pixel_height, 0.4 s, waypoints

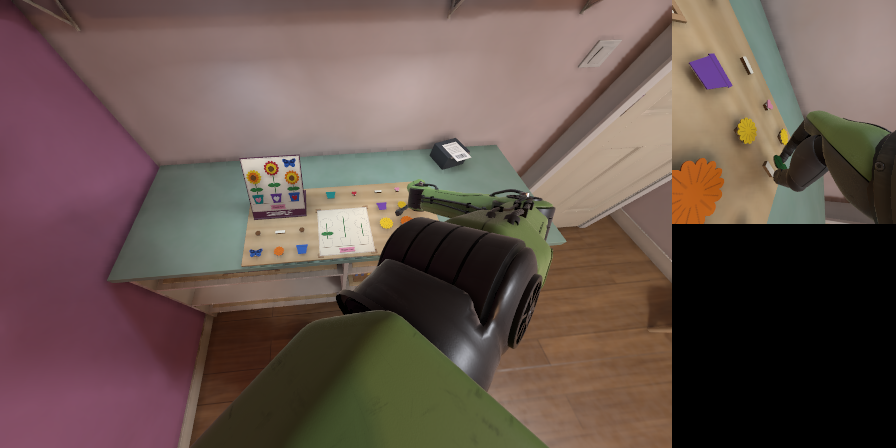R 336 705 564, 55 83 12, -15 -5 99, 5, tips 14 31 124, 16 59 125, 6 44 67, -10 42 59. Base. Head -46 57. Camera 756, 0 84 54, 100 0 0

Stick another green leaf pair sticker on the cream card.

R404205055497491509495t500504499i500496499m500499501r500499501 B500500500
